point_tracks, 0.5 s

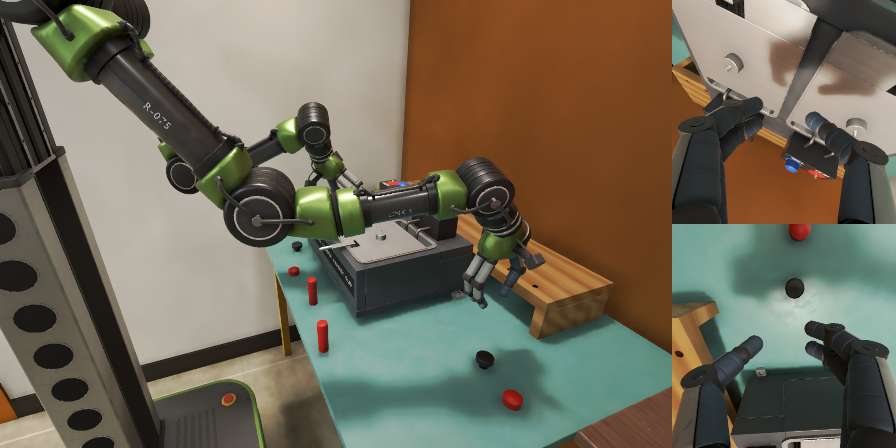R 297 133 676, 1 90 43, -93 16 -33, 43, tips 0 -31 146, 12 29 147, -12 30 147. L 49 -61 937, 59 74 32, -46 -2 89, 43, tips 0 31 145, 12 -29 147, -12 -29 147. Base. Camera 1321, -3 -90 -43
0: (503.1, 236.8, 0.625)
1: (503.5, 288.9, 0.687)
2: (477.6, 296.4, 0.666)
3: (0.000, -0.031, 0.146)
4: (0.012, 0.029, 0.147)
5: (-0.012, 0.030, 0.147)
10: (326.3, 163.9, 0.898)
11: (347.5, 200.5, 0.965)
12: (359.7, 199.5, 0.909)
13: (0.000, 0.031, 0.145)
14: (0.012, -0.029, 0.147)
15: (-0.012, -0.029, 0.147)
base: (0.000, 0.000, 0.000)

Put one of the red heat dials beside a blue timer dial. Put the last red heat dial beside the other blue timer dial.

0: (531.8, 313.2, 0.559)
1: (533.0, 367.7, 0.612)
2: (497.6, 370.1, 0.607)
10: (299.8, 178.9, 0.894)
11: (326.6, 216.8, 0.939)
12: (342.3, 203.6, 0.903)
14: (0.012, -0.030, 0.146)
15: (-0.012, -0.029, 0.146)
